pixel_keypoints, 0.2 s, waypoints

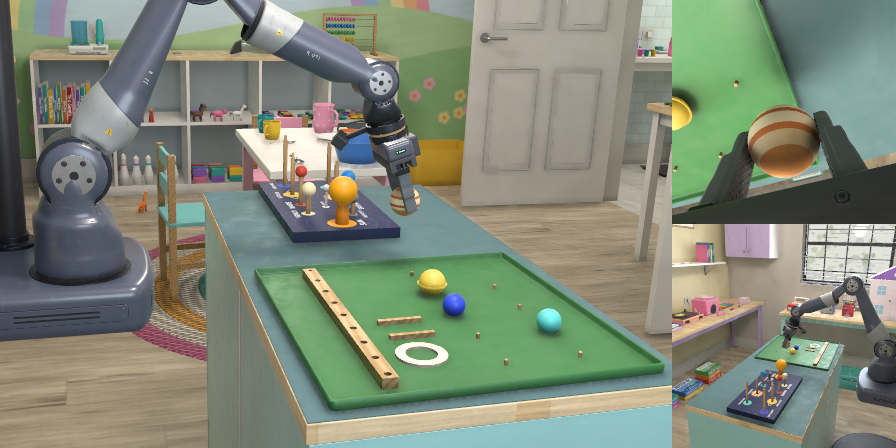R 122 -41 1528, 26 90 34, -23 -28 93, 51. Base. Camera 523, 3 -96 -29

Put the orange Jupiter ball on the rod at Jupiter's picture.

R534345555556439562541428553 B500500500
